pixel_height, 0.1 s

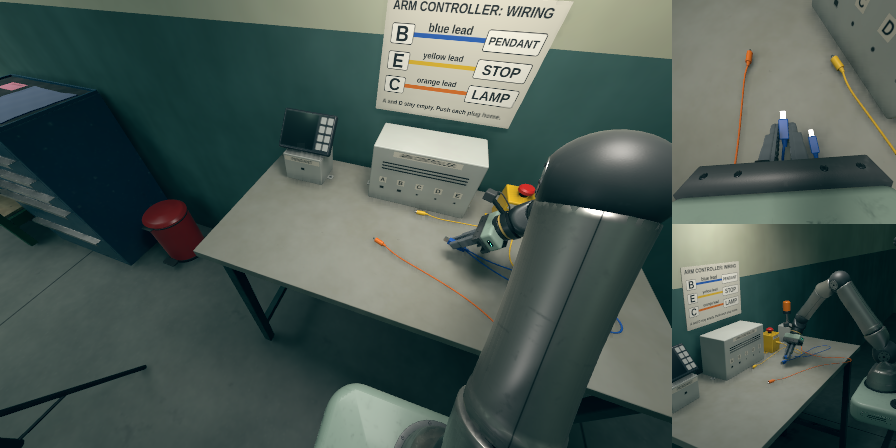R 336 566 448, -52 80 28, 57 9 81, 13. Base. Camera 630, 0 74 68, 100 0 0

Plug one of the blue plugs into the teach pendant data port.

R446228099495510515487 B500500500
